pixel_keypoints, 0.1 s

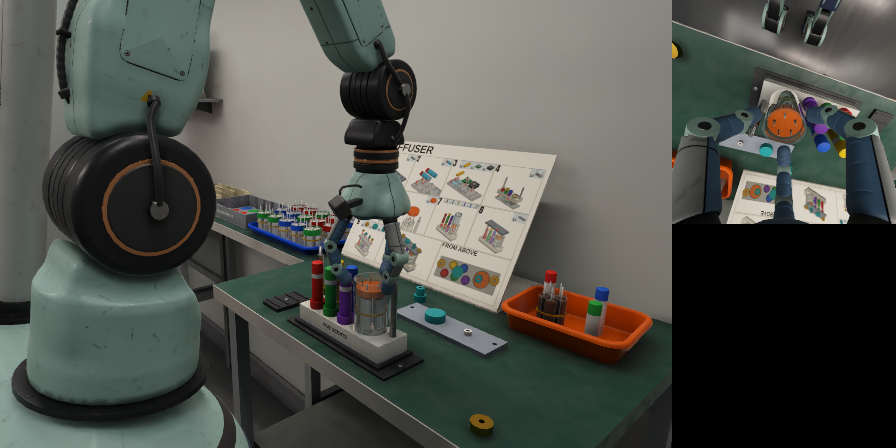R 52 73 672, -1 97 26, -46 -23 86, 57, tips 0 -37 146, 32 19 146, -32 18 146. Base. Camera 360, 0 -97 -25

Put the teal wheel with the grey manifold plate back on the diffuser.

R546422505559561501529536508t500500500i500500500m499501500
